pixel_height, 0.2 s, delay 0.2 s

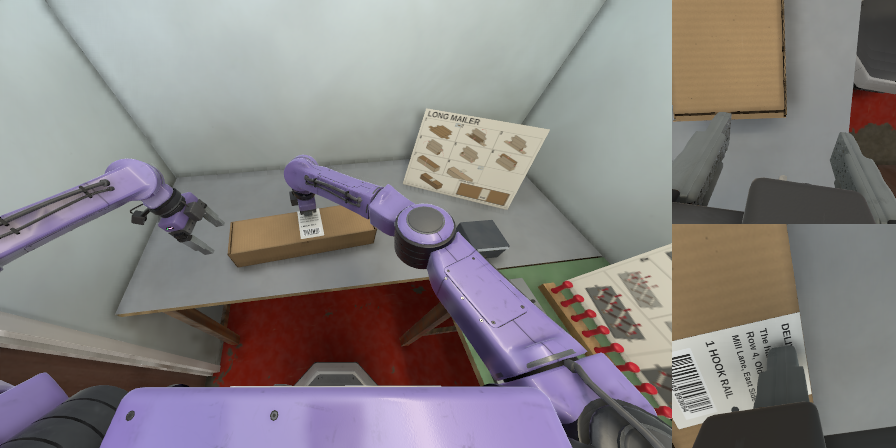R -95 581 493, -4 98 20, -21 -21 96, 0. L -335 503 342, 31 95 0, 0 1 -100, 80. Base. Head 0 53. Camera 684, 0 80 61, 100 0 0

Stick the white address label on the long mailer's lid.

R306204151500500500501 L212235181 B500500500
